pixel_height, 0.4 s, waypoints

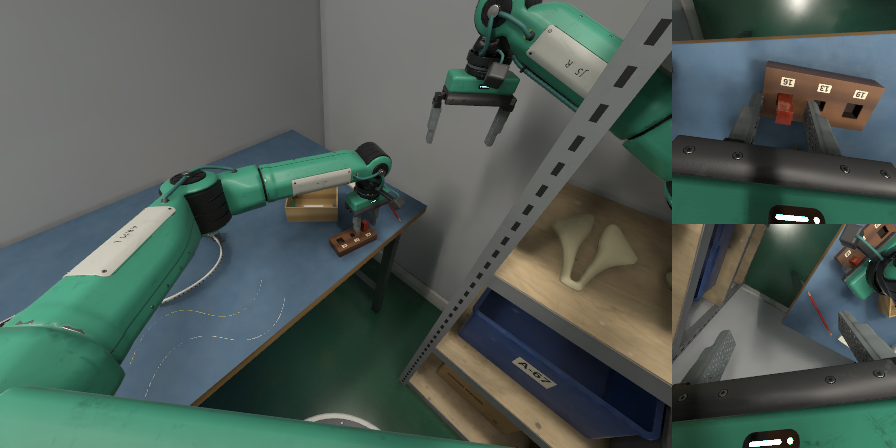R 256 269 502, 0 100 0, -99 0 10, 110. L 82 545 516, 0 100 0, -86 0 -51, 44. Camera 596, 0 73 69, 100 0 0

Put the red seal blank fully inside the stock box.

R459137327500500500500 L364223051500500500457
